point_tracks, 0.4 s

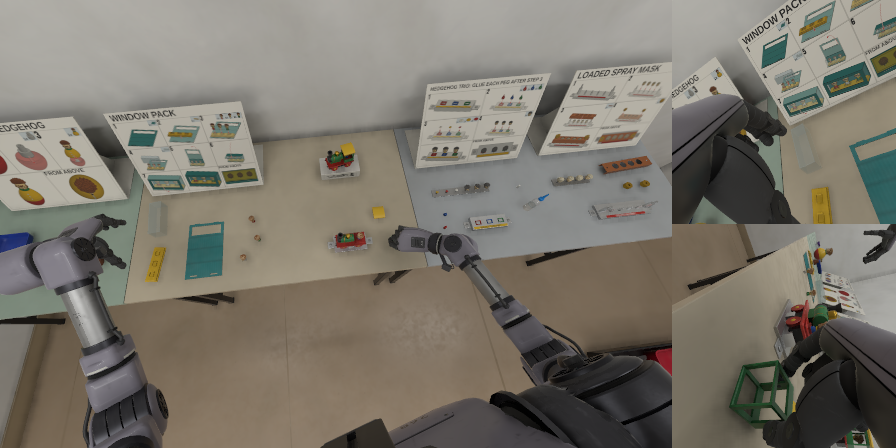R 215 44 897, -20 -26 94, -98 12 -17, 19, tips 13 22 124, 22 69 125, 5 44 65, -12 41 57, -27 38 53. L -552 50 658, 0 36 93, 37 87 -34, 96, tips 15 12 123, 26 -106 124, 5 -106 125, -16 -106 122, -40 -102 103. Base. Camera 882, 0 -36 -93
0: (413.7, 247.8, 0.784)
1: (402.1, 234.8, 0.901)
2: (391.5, 236.3, 0.894)
3: (0.013, 0.022, 0.124)
4: (0.022, 0.069, 0.125)
5: (0.005, 0.044, 0.065)
6: (-0.012, 0.041, 0.057)
7: (-0.027, 0.038, 0.053)
10: (73.7, 226.2, 0.546)
11: (120.3, 263.5, 0.639)
12: (116.4, 222.8, 0.677)
13: (0.015, 0.012, 0.123)
14: (0.026, -0.106, 0.124)
15: (0.005, -0.106, 0.125)
16: (-0.016, -0.106, 0.122)
17: (-0.040, -0.102, 0.103)
base: (0.000, 0.000, 0.000)

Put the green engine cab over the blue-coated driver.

0: (414.8, 241.1, 0.744)
1: (400.7, 231.9, 0.862)
2: (393.7, 232.0, 0.857)
3: (0.020, 0.056, 0.112)
4: (0.020, 0.037, 0.112)
5: (0.005, 0.044, 0.063)
6: (-0.012, 0.043, 0.056)
7: (-0.027, 0.040, 0.051)
10: (73.7, 226.2, 0.546)
11: (120.4, 263.5, 0.639)
12: (116.4, 222.8, 0.677)
16: (-0.016, -0.105, 0.122)
